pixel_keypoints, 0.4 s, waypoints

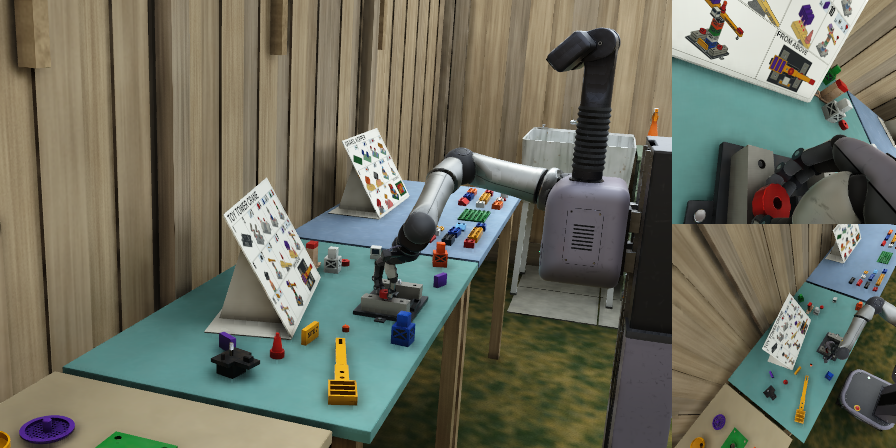R 113 158 1801, -5 97 24, -51 -23 83, 21, tips 12 20 104, 20 53 105, 5 55 104, -8 36 47. Base. Camera 651, 4 -97 -25

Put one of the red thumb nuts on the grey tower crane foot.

R551527500554605500541596501t500496500i500504500m500504501r500500501 B500500500
